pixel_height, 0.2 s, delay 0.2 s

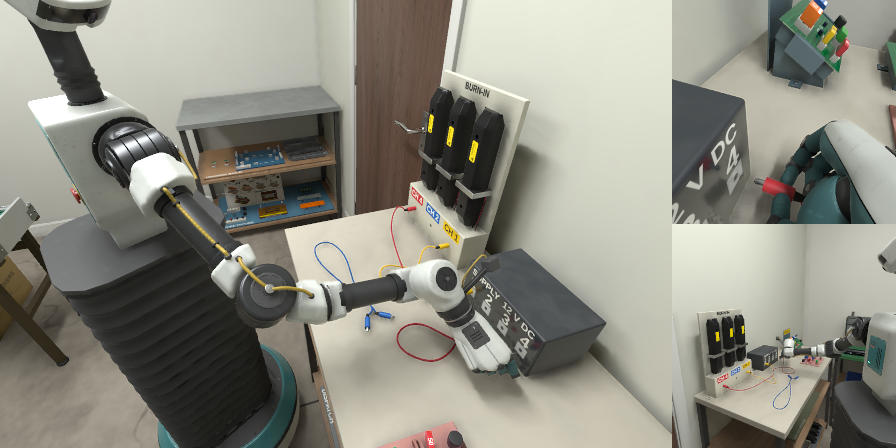R 308 619 370, 49 86 14, 28 0 -96, 2, tips 19 34 106, 18 57 108, 6 45 63, -10 43 56, -22 41 51. Base. Camera 660, -2 59 81, 100 3 0

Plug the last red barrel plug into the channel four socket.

R504357042499503505498t501507497i502492495m500500500r500500500l500500500 B500500500
